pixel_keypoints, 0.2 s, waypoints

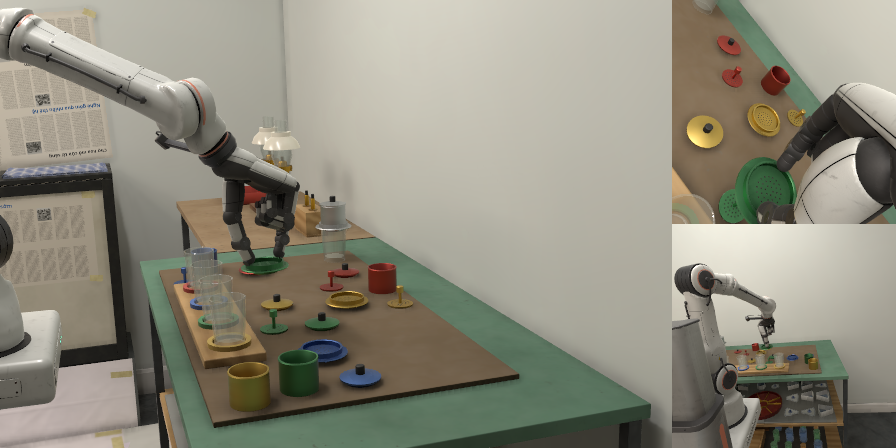R -125 45 1412, 8 98 19, 78 -18 60, 24, tips 22 36 176, 21 97 179, 9 64 89, -15 60 80, -31 59 73. Base. Camera 1270, -3 -98 -21

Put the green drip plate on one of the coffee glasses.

R391433501392536504405532499t501511498i501488498m500500500r500500500l501500500 B500500500
